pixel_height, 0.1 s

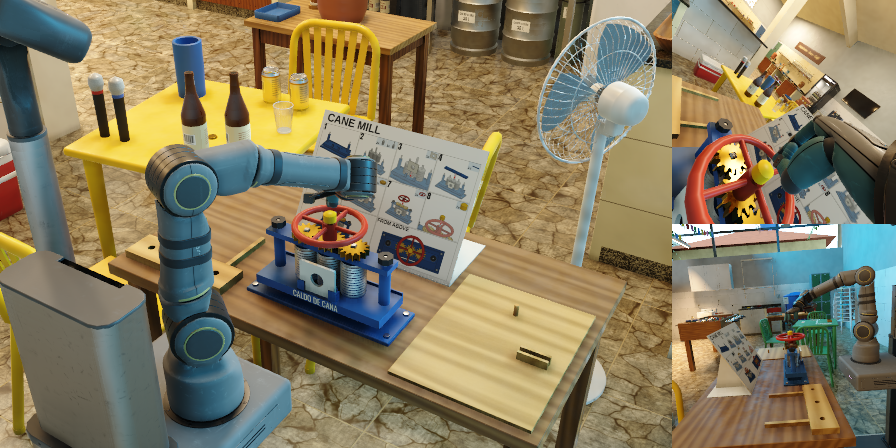R -13 753 1302, -13 94 31, -11 -33 94, 0, tips 20 39 69, 14 42 105, 5 36 64. Base. Camera 985, 0 52 85, 100 0 0

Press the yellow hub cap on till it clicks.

R330203231500500500500t497498498i500498499m500500499 B500500500
